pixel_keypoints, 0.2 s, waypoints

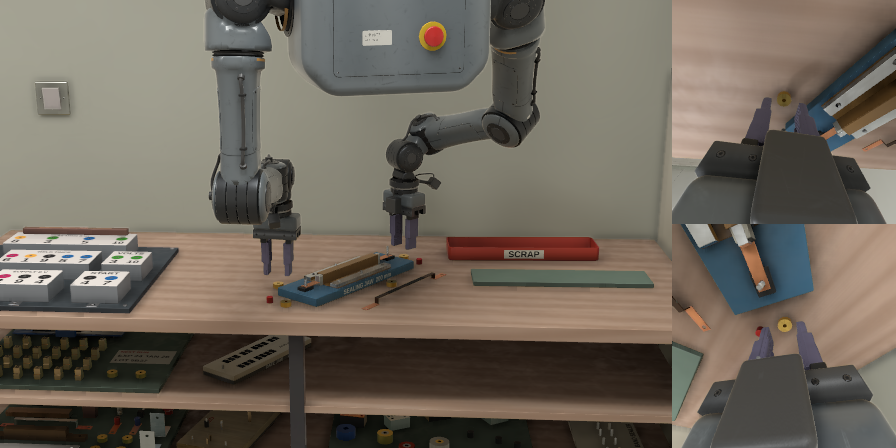R 160 42 2340, 1 96 26, -68 -19 71, 36. L -127 97 2152, 0 96 27, 98 5 -18, 36. Base. Camera 713, -1 -96 -27

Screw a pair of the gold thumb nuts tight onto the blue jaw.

R567452500575529500558521500 L440486500 B500500500
